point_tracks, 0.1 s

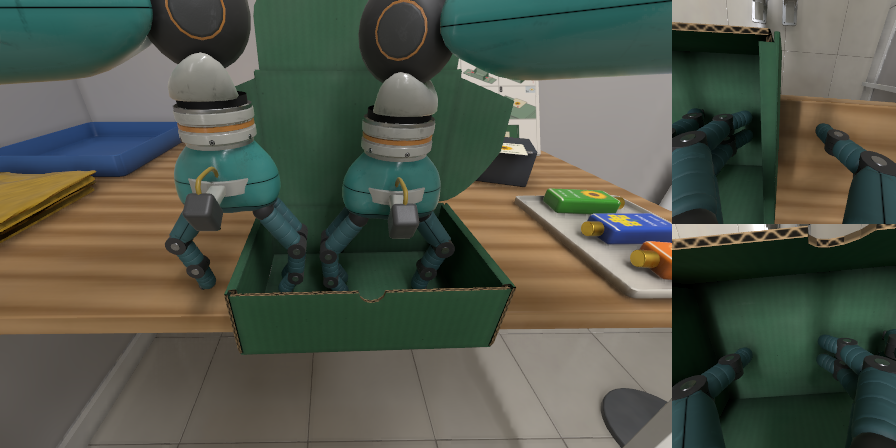R 51 63 336, -1 86 50, -100 0 -1, 71, tips 0 -44 144, 12 45 145, -12 44 145. L -96 57 323, 0 86 50, -100 2 -3, 70, tips 0 44 144, 12 -42 145, -12 -43 146. Base. Head 0 30. Camera 240, 0 -87 -50
0: (390.9, 179.1, 0.275)
1: (420.1, 278.7, 0.336)
2: (339.8, 278.6, 0.335)
3: (0.000, -0.044, 0.144)
4: (0.012, 0.045, 0.145)
5: (-0.012, 0.044, 0.145)
10: (225.8, 170.1, 0.262)
11: (204.6, 276.3, 0.321)
12: (287.6, 274.5, 0.324)
13: (0.000, 0.044, 0.144)
14: (0.012, -0.042, 0.145)
15: (-0.012, -0.043, 0.146)
base: (0.000, 0.000, 0.000)
head: (-0.001, 0.525)

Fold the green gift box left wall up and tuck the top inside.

0: (389.5, 183.8, 0.277)
1: (420.3, 282.0, 0.338)
2: (338.8, 282.3, 0.337)
4: (0.012, 0.046, 0.146)
5: (-0.012, 0.045, 0.145)
10: (220.3, 140.3, 0.249)
11: (209.1, 256.3, 0.309)
12: (276.2, 255.0, 0.311)
13: (0.000, 0.034, 0.133)
14: (0.012, -0.032, 0.132)
15: (-0.012, -0.032, 0.132)
base: (0.000, 0.000, -0.001)
